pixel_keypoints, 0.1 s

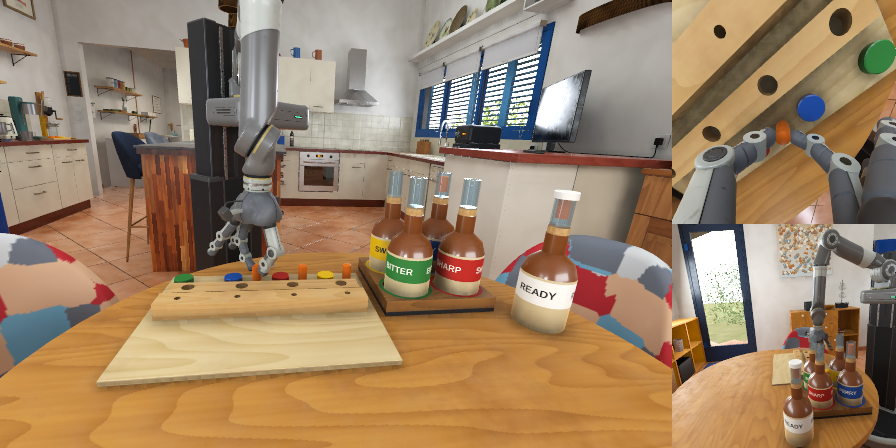R -184 92 749, -8 96 28, -84 -22 50, 16, tips 0 -22 175, 30 120 161, 0 17 177, -30 119 162. Camera 348, 5 -96 -26

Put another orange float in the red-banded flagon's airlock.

R425474495427550500421546490t500507498i500492506m500490496r500493506
